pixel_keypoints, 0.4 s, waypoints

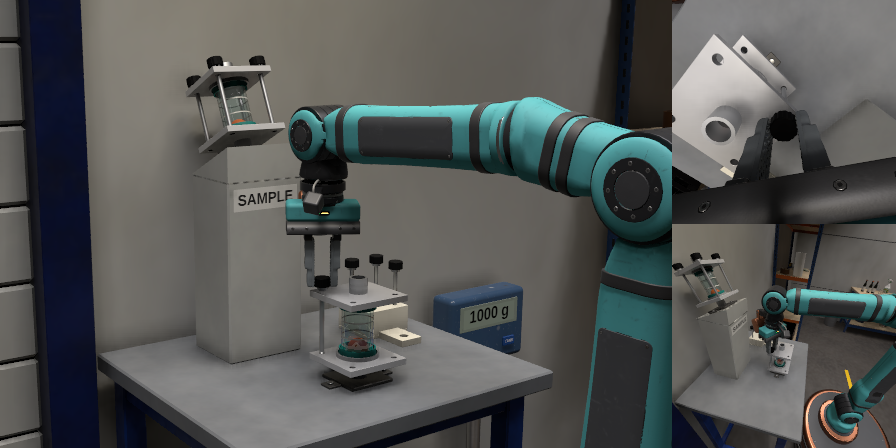R -21 84 1479, -1 98 20, -100 1 -8, 24. Camera 529, 1 -98 -19

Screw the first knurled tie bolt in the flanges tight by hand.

R486465500489581493482577506
